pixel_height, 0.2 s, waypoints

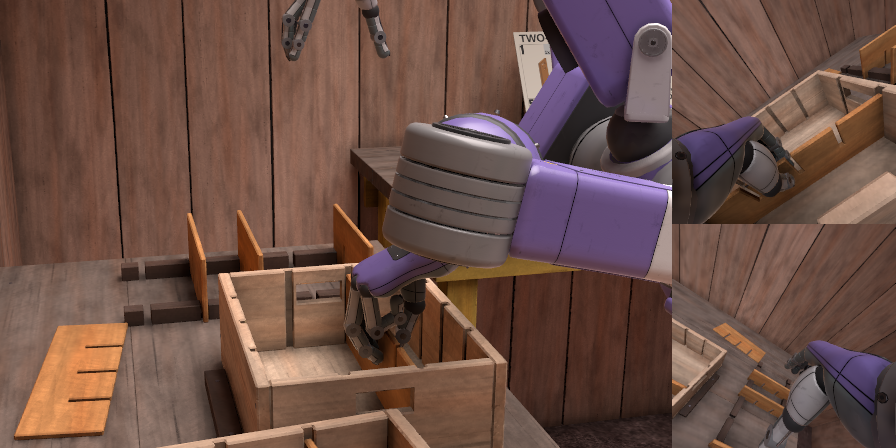R 2 157 1313, 0 100 0, -99 0 -16, 96, tips 15 -12 123, 21 106 124, 4 106 125, -13 107 122. L 47 429 983, -7 100 4, 98 6 18, 5, tips 15 -35 124, 23 -55 126, 6 -54 126, -11 -44 55. Base. Camera 506, 0 29 96, 100 0 0

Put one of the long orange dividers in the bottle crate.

R337049349 L381343080500500500502t500500500i500500500m500500500r500501501 B500500500
